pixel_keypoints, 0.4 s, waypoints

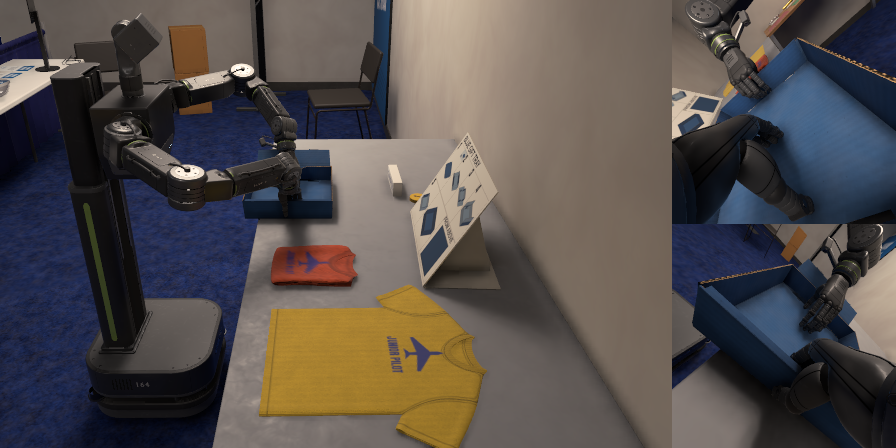R -152 -34 1769, 0 91 42, -1 -42 91, 4, tips 13 34 102, 18 50 104, 3 50 104, -11 51 101, -24 49 91. L -168 -127 1961, 1 90 44, -20 -43 88, 81, tips 14 6 103, 18 -89 104, 3 -89 105, -10 -90 102, -23 -88 86. Base. Camera 808, 1 -89 -46

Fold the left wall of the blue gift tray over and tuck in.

R449427502450484504450482500t505530482i499487494m501495498r500499499l501497499 L449388495449429497452448498t503502500i500500500m499499501r500501500l500500500 B500500500
